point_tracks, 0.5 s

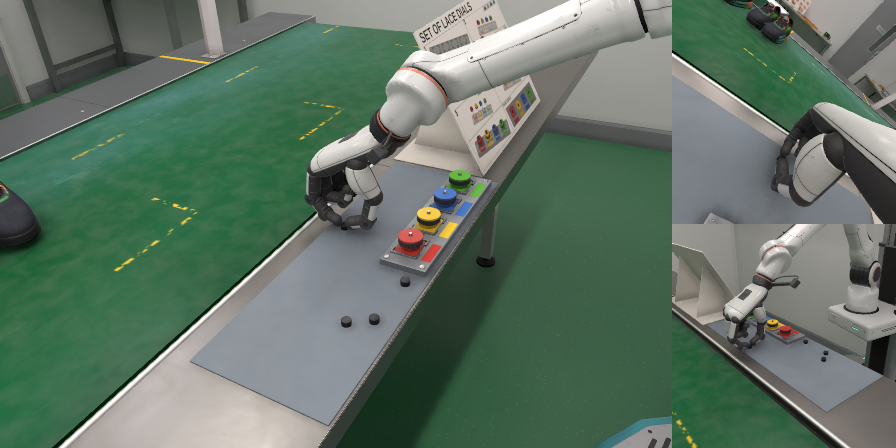R 13 3 998, 6 84 55, -85 -24 46, 0, tips 25 48 155, 27 77 157, 9 62 103, -14 57 92, -30 56 82. Camera 551, -6 -84 -55
0: (338.6, 162.6, 0.933)
1: (347.6, 225.9, 0.993)
2: (337.7, 223.1, 1.003)
3: (0.025, 0.048, 0.155)
4: (0.027, 0.077, 0.157)
5: (0.009, 0.062, 0.103)
6: (-0.014, 0.057, 0.092)
7: (-0.030, 0.056, 0.082)

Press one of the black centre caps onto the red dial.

0: (341.1, 147.3, 0.913)
1: (350.1, 212.8, 0.974)
2: (340.0, 210.1, 0.983)
3: (0.025, 0.053, 0.152)
4: (0.027, 0.072, 0.155)
5: (0.009, 0.062, 0.094)
6: (-0.014, 0.058, 0.084)
7: (-0.030, 0.058, 0.076)
